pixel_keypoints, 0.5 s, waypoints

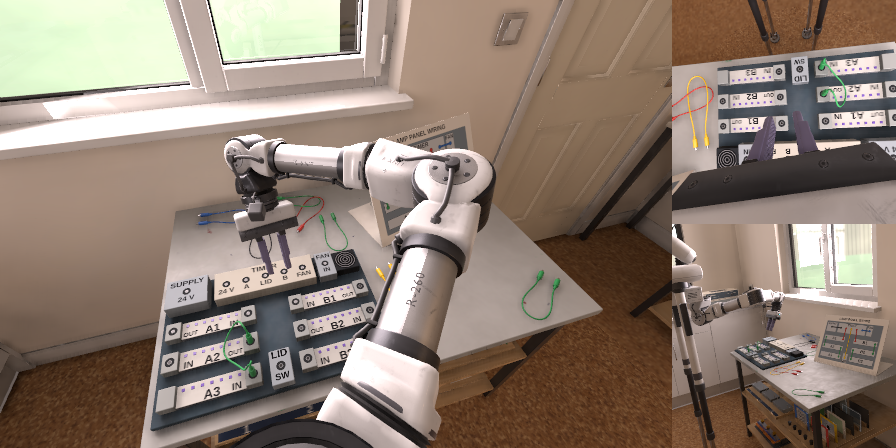R -117 83 614, 19 94 28, -91 28 -30, 26. Base. Camera 671, 0 -72 -69

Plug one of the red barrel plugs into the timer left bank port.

R426447563457508601444527582 B500500500
